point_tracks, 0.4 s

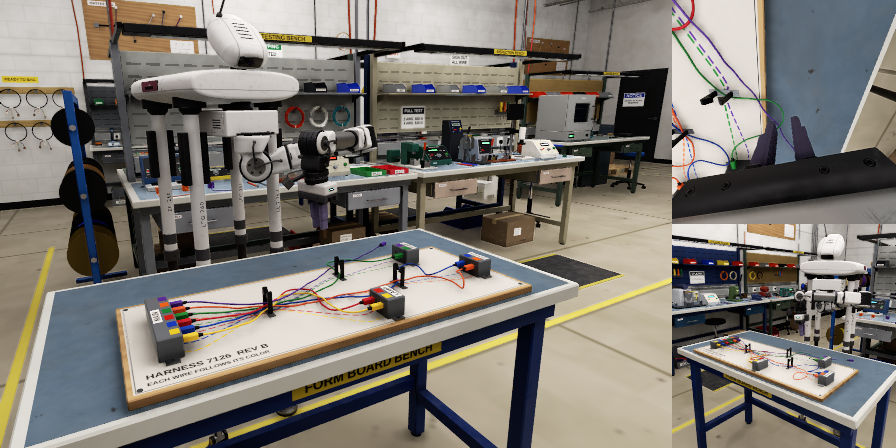R -44 0 1216, 7 94 33, -70 -19 69, 21. Base. Camera 437, -1 -97 -25
0: (315.5, 180.7, 1.176)
1: (324.1, 224.4, 1.202)
2: (314.2, 221.6, 1.230)
base: (0.000, 0.000, 0.000)

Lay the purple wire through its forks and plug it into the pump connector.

0: (338.9, 177.3, 1.243)
1: (349.4, 217.4, 1.277)
2: (338.9, 215.2, 1.304)
